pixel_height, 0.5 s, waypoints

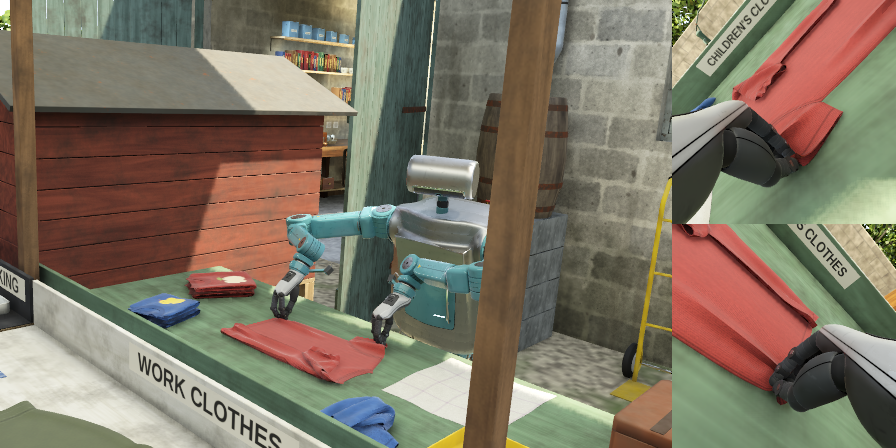R -109 703 1959, 0 100 0, -70 0 -71, 0, tips 14 47 121, 22 51 124, 4 54 124. L 174 702 1802, 0 100 0, 70 0 71, 0, tips 16 -44 123, 18 -57 125, 4 -53 124. Base. Camera 718, 1 20 98, 100 -6 0

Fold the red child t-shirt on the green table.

R284312026505498495500t504516492i498488494m500494497 L380329048503498497500t503480490i501518493m501506498 B500500500
